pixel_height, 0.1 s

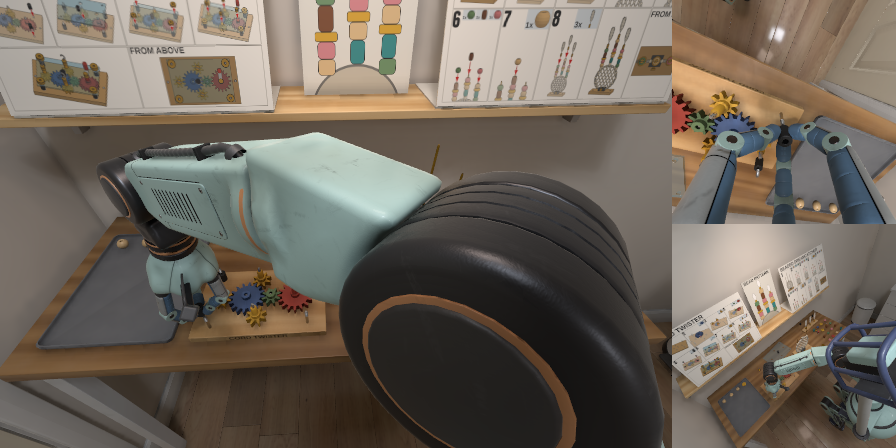R -232 434 271, -9 100 -1, -99 -9 5, 10, tips 0 -13 146, 12 7 147, -10 6 146. Base. Head -3 42. Camera 518, 0 67 74, 100 0 0

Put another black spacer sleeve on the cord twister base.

R199307082500500501490t501511494i485490490m512494493 B500500500
